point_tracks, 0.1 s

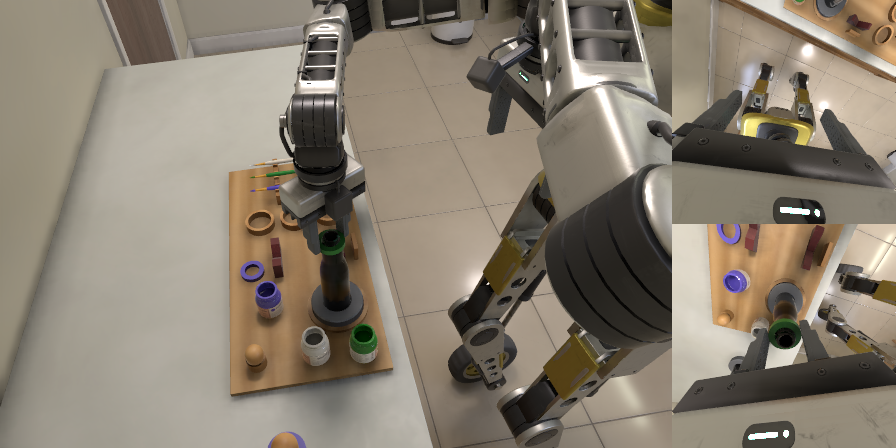R -12 18 755, 6 68 73, 79 -48 39, 43. L 218 -83 592, 5 67 74, -29 -70 66, 110. Base. Camera 763, -5 -67 -74
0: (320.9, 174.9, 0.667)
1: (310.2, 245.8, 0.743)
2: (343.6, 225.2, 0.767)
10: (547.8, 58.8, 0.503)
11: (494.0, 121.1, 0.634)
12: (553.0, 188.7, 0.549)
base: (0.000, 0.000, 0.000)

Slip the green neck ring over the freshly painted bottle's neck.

0: (321.0, 175.0, 0.668)
1: (306.1, 248.4, 0.740)
2: (347.6, 222.8, 0.770)
10: (547.8, 59.0, 0.503)
11: (494.0, 121.2, 0.634)
12: (553.0, 188.9, 0.549)
